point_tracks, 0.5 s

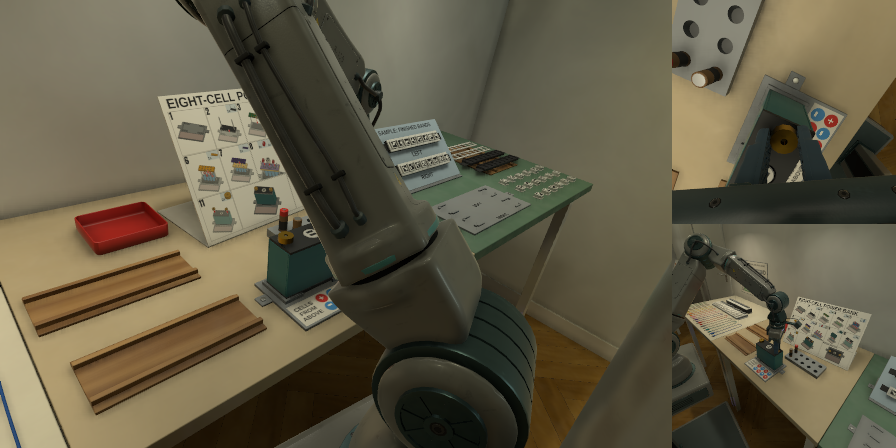R 1 -15 772, -12 87 47, 96 23 -18, 25. Camera 1282, 12 -87 -48
0: (343.9, 151.9, 0.716)
1: (323.6, 212.2, 0.776)
2: (347.3, 217.7, 0.768)

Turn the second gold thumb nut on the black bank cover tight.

0: (343.3, 152.7, 0.716)
1: (320.7, 216.4, 0.764)
2: (349.3, 215.1, 0.782)
